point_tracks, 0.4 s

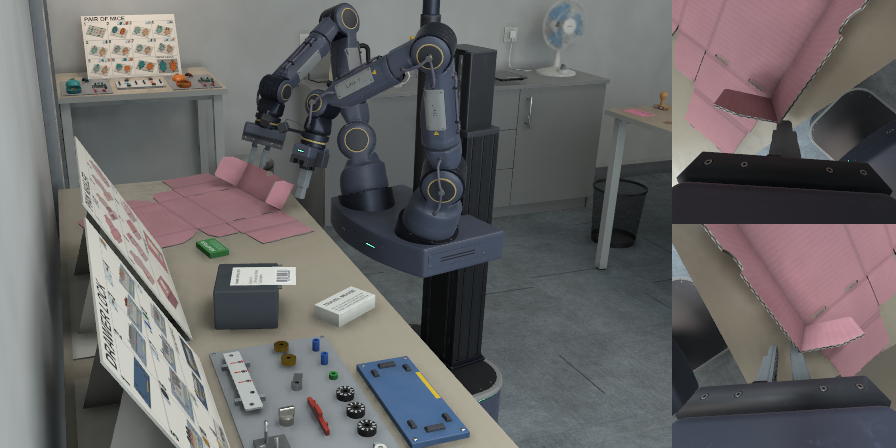R -218 -146 2119, -26 95 18, -96 -23 -15, 17. L -88 -75 1935, -26 95 17, 41 -5 91, 0. Base. Camera 659, 1 -93 -35
0: (265.0, 125.8, 2.098)
1: (260.8, 170.7, 2.121)
2: (247.6, 167.4, 2.116)
10: (311.5, 145.2, 1.914)
11: (301.1, 192.3, 1.944)
12: (297.5, 192.5, 1.926)
base: (0.000, 0.000, 0.000)

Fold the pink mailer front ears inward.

0: (262.8, 123.7, 2.114)
1: (259.3, 168.2, 2.140)
2: (246.1, 165.4, 2.130)
10: (319.6, 128.9, 1.908)
11: (309.5, 176.2, 1.943)
12: (302.6, 175.8, 1.914)
